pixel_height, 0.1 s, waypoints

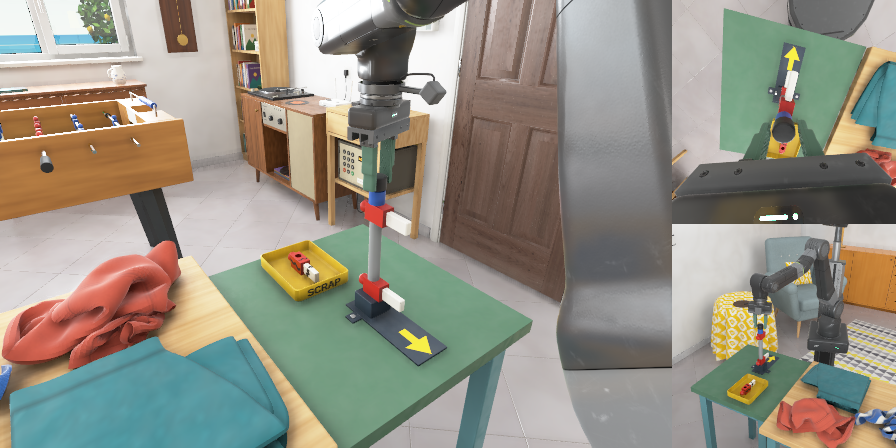R 67 226 621, 0 100 0, -60 0 -80, 39. Base. Camera 493, 0 44 90, 100 1 0

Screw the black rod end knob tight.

R377178267500468500500 B500500500
